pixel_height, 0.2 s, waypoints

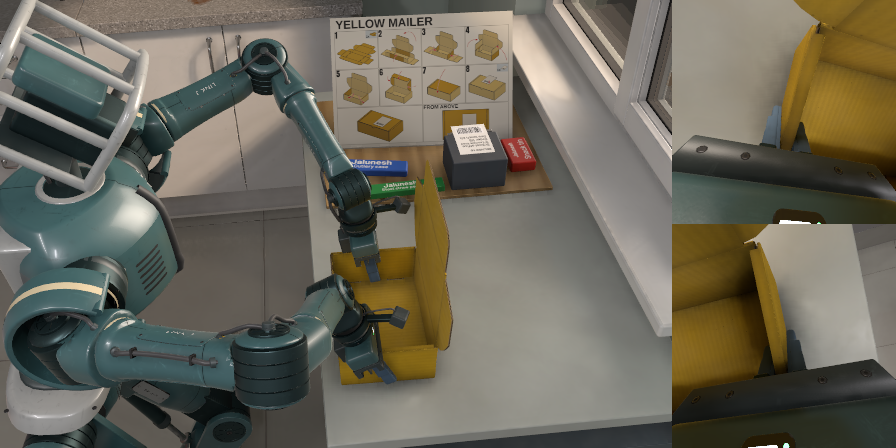R 39 1035 838, 43 90 2, 6 0 -100, 9. L 24 1034 1082, 19 98 1, 6 -1 -100, 9. Base. Camera 1056, -3 64 77, 100 5 0

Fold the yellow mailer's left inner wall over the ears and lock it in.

R387372018500500499497 L373272020501500501496 B500500500
